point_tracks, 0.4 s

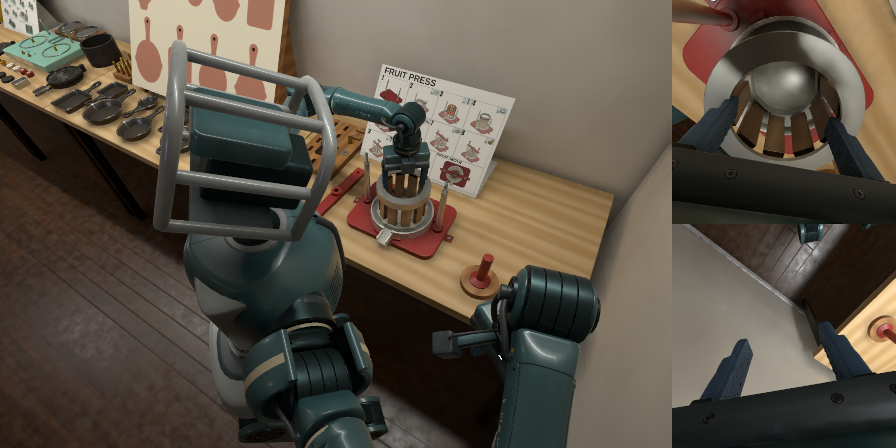R 212 203 512, 8 63 77, -29 -73 62, 69. L 184 -109 1044, 8 63 77, 100 -8 -3, 88. Base. Camera 896, -8 -64 -77
0: (520.4, 340.7, 0.419)
1: (513.5, 410.1, 0.485)
2: (477.1, 345.0, 0.540)
10: (405.5, 148.2, 0.951)
11: (422.8, 181.1, 1.042)
12: (382.7, 184.6, 1.045)
base: (0.000, 0.000, 0.000)

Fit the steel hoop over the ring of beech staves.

0: (520.3, 340.8, 0.419)
1: (513.4, 410.2, 0.485)
2: (477.0, 345.0, 0.540)
10: (405.2, 151.9, 0.961)
11: (424.1, 184.0, 1.051)
12: (380.9, 187.8, 1.055)
